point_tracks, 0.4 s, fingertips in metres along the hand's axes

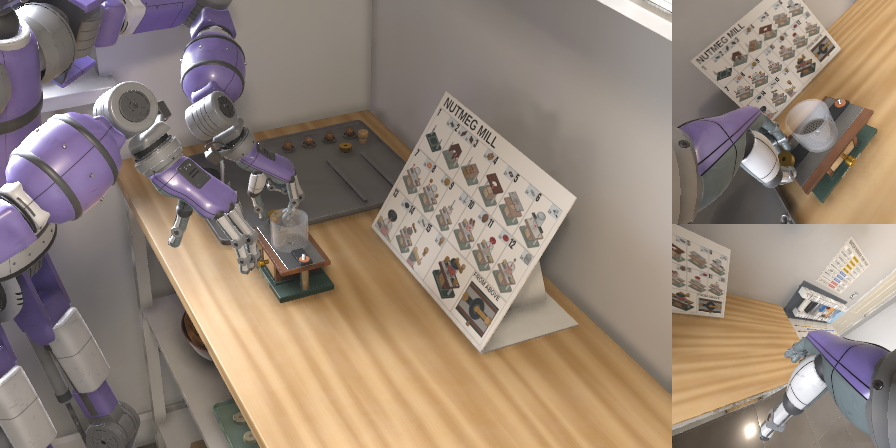R -167 32 1451, 0 85 53, 93 19 -31, 96, tips 15 -12 123, 21 106 124, 4 106 125, -13 107 122. L -111 -20 1949, 0 85 53, -100 5 -7, 24, tips 15 -27 124, 23 -66 125, 6 -66 125, -10 -42 58. Base. Camera 1120, 0 -84 -54
0: (206.4, 170.0, 1.387)
1: (174.6, 238.5, 1.468)
2: (251.0, 255.3, 1.433)
3 thumb: (0.015, -0.012, 0.123)
4 index: (0.021, 0.106, 0.124)
5 middle: (0.004, 0.106, 0.125)
6 ring: (-0.013, 0.107, 0.122)
10: (272.2, 154.3, 1.885)
11: (262.2, 212.8, 1.947)
12: (286.5, 211.6, 1.950)
13 thumb: (0.015, -0.027, 0.124)
14 index: (0.023, -0.066, 0.125)
15 middle: (0.006, -0.066, 0.125)
16 ring: (-0.010, -0.042, 0.058)
base: (0.000, 0.000, 0.000)

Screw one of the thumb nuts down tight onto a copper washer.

0: (206.4, 170.0, 1.386)
1: (174.8, 238.6, 1.468)
2: (251.2, 255.2, 1.433)
10: (271.8, 154.1, 1.885)
11: (270.2, 214.9, 1.940)
12: (279.1, 208.4, 1.959)
13 thumb: (0.016, -0.035, 0.122)
14 index: (0.023, -0.063, 0.124)
15 middle: (0.006, -0.064, 0.124)
16 ring: (-0.010, -0.041, 0.064)
